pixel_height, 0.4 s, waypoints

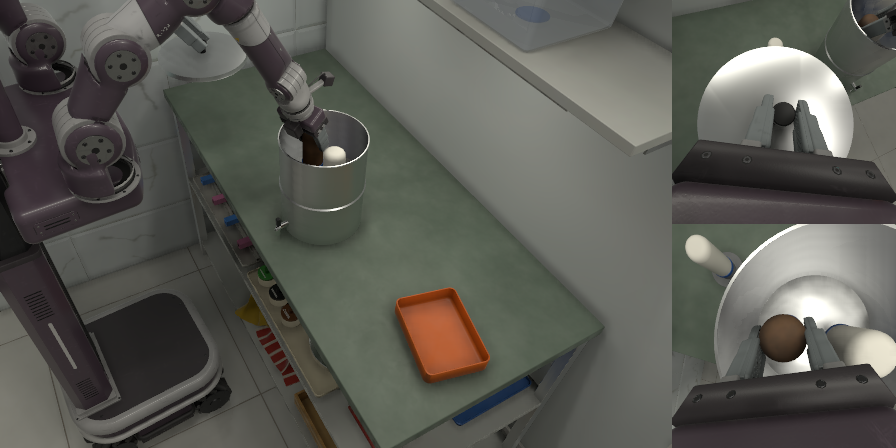R -19 830 1038, 24 91 34, 81 1 -58, 47. L -289 707 1232, 67 74 -1, -1 0 -100, 27. Base. Camera 1051, 3 73 68, 100 -4 0

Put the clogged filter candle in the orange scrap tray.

R317093356515504489490 L200040345500500500473 B500500500
